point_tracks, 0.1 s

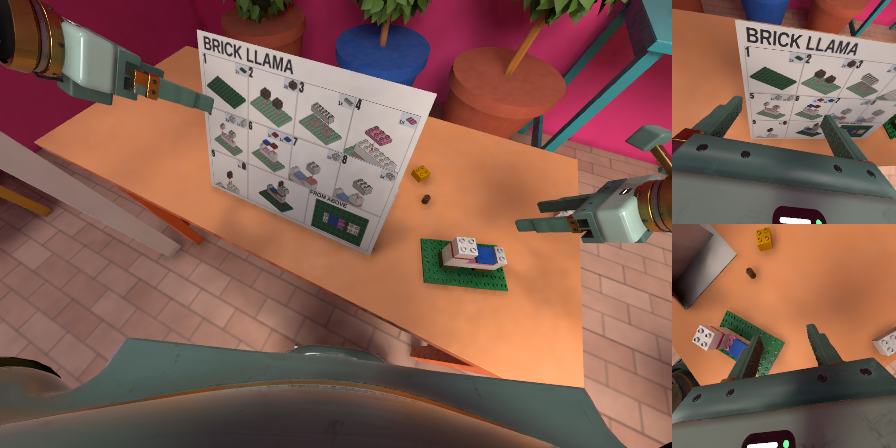R 354 -15 395, -32 6 94, 83 -47 31, 62. L -236 -203 333, 41 -17 90, 81 52 -27, 110. Base. Camera 448, 0 -47 -88
0: (647.5, 205.5, 0.282)
1: (522.7, 225.6, 0.382)
2: (548.1, 204.4, 0.408)
10: (51.3, 41.4, 0.225)
11: (204.6, 102.8, 0.315)
12: (150.5, 72.2, 0.351)
base: (0.000, 0.000, 0.000)

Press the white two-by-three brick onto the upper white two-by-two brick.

0: (652.2, 204.8, 0.295)
1: (531.9, 216.7, 0.405)
2: (565.8, 205.8, 0.421)
10: (50.5, 40.8, 0.225)
11: (204.3, 102.5, 0.314)
12: (150.1, 71.7, 0.350)
